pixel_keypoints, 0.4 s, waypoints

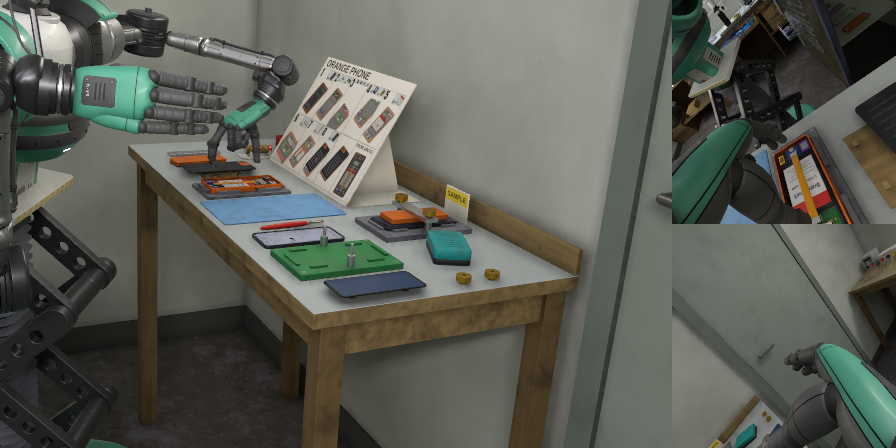R -191 -165 1079, 58 -2 81, 81 15 -57, 96, tips 15 -12 123, 21 106 124, 4 106 125, -13 107 122, -28 104 102. L -221 -144 1900, -7 95 30, 87 -9 49, 88, tips 15 3 124, 24 -100 125, 6 -99 125, -10 -40 66, -21 -39 59. Camera 1354, 7 -95 -31

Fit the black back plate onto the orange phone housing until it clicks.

R272285500316298500381306500 L398314514412390517380397511t500492500i500506500m501507500r500500500l500500499
